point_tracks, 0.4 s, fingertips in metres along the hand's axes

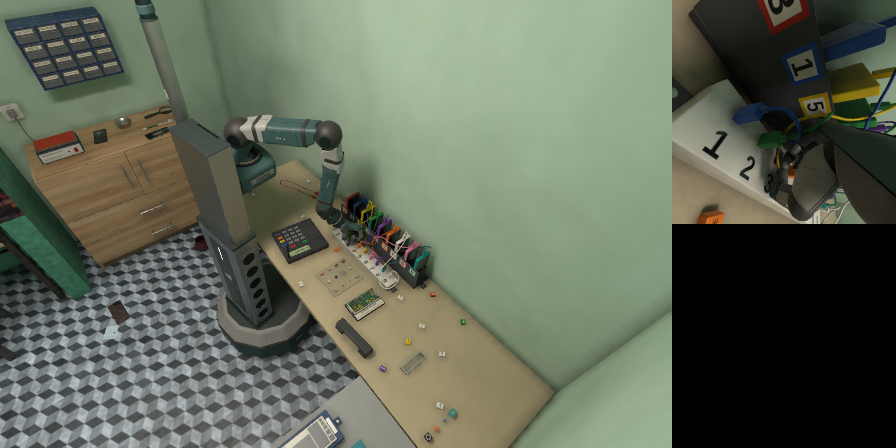R 86 98 1585, 16 94 31, 94 -24 24, 0, tips 18 36 106, 20 49 107, 6 43 71. Base. Camera 1249, 1 -69 -73
0: (350.2, 219.6, 1.548)
1: (352.1, 245.3, 1.583)
2: (356.2, 244.2, 1.588)
3 thumb: (0.018, 0.036, 0.106)
4 index: (0.020, 0.049, 0.107)
5 middle: (0.006, 0.043, 0.071)
base: (0.000, 0.000, 0.000)

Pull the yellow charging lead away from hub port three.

0: (348.3, 222.8, 1.528)
1: (349.3, 248.9, 1.562)
2: (353.6, 247.9, 1.566)
3 thumb: (0.018, 0.043, 0.104)
4 index: (0.021, 0.044, 0.104)
5 middle: (0.006, 0.043, 0.066)
